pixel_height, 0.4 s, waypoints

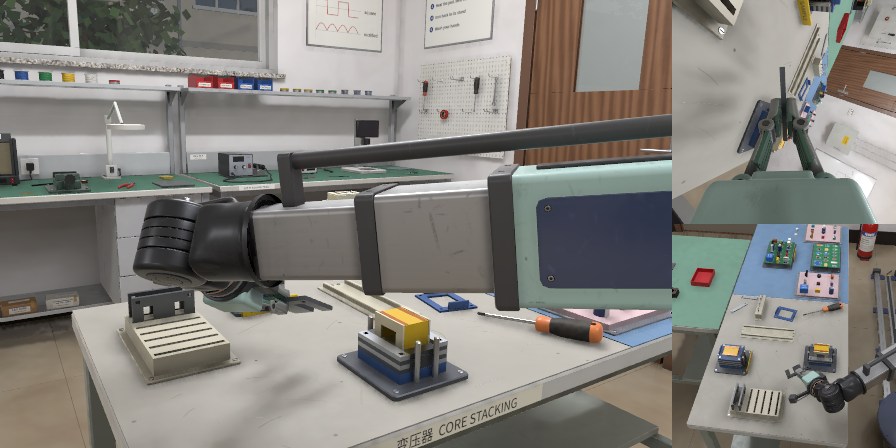R -75 238 695, 34 51 79, 5 -85 53, 6. Base. Camera 343, 0 19 98, 100 -2 0

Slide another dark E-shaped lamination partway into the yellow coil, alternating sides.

R330333074552541487494 B500500500
